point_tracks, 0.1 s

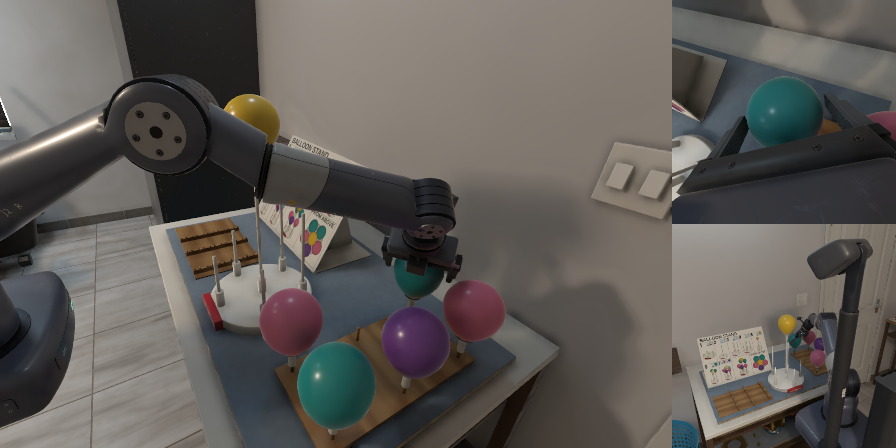R 165 88 642, 17 49 86, 92 22 -31, 110. Base. Camera 1340, 5 -89 -45
0: (421.5, 240.3, 0.539)
1: (386.0, 258.4, 0.662)
2: (451.2, 275.7, 0.621)
base: (0.000, 0.000, 0.000)

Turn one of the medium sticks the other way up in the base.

0: (422.4, 229.0, 0.508)
1: (385.2, 250.3, 0.631)
2: (453.6, 268.5, 0.590)
base: (0.000, 0.000, 0.001)
